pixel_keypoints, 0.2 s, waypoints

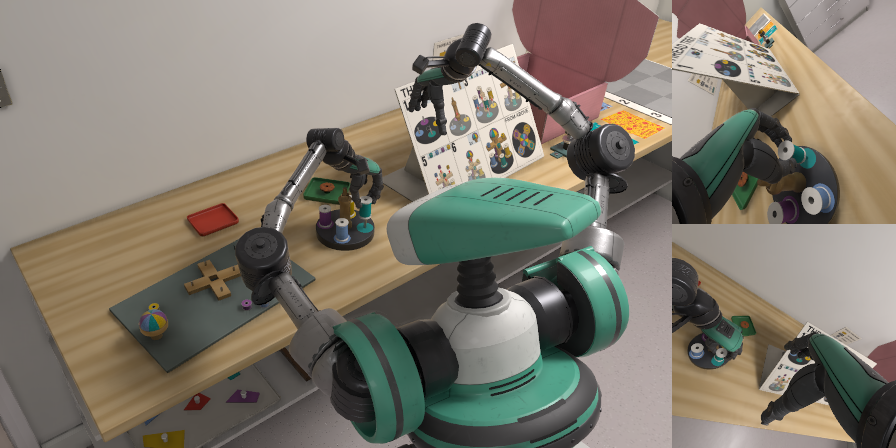R 197 -228 1349, 1 80 61, -43 -55 72, 96, tips 15 -12 123, 21 106 124, 4 106 125, -13 107 122, -28 104 102. L 70 -57 1491, 1 80 60, -78 39 -50, 22, tips 15 -27 124, 24 -64 126, 6 -64 125, -10 -43 56, -22 -42 51. Base. Camera 960, -1 -80 -61

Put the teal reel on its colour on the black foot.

R595261500 L529399500524467503533461498t502482495i499509497m500507498r500500500l501501501 B500500500
